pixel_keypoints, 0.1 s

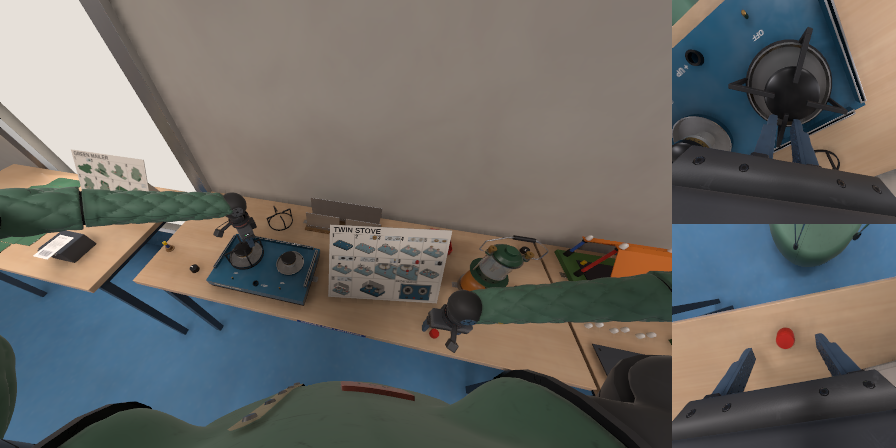R 348 360 760, 0 66 75, -98 -13 12, 84. L -350 73 918, 0 65 76, -54 -63 55, 20. Base. Head -4 49. Camera 859, 0 -66 -75

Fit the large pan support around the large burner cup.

R615639500617661500585652500 L405496500413519504416532496 B500500500
